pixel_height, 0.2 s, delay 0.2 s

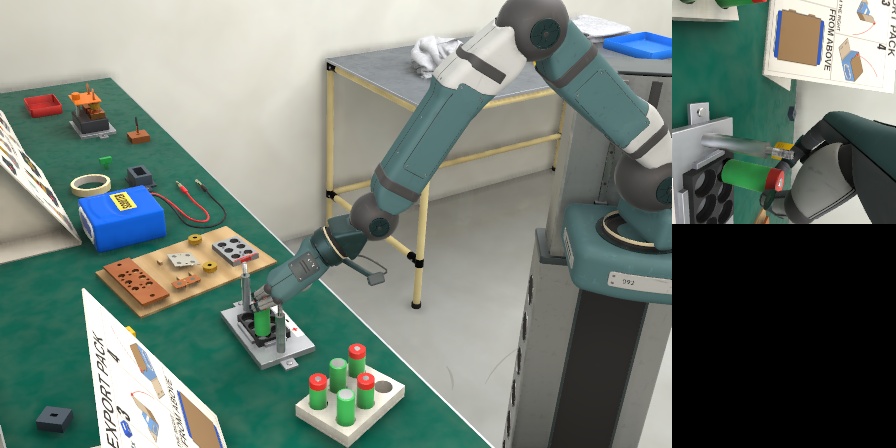R -113 684 989, -56 71 43, -62 -1 -78, 11, tips 16 29 124, 16 64 125, 7 45 62. Base. Camera 776, 0 48 88, 100 -1 0

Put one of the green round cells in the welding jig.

R262308078500500500489t501514495i502486496m500500500 B500500500
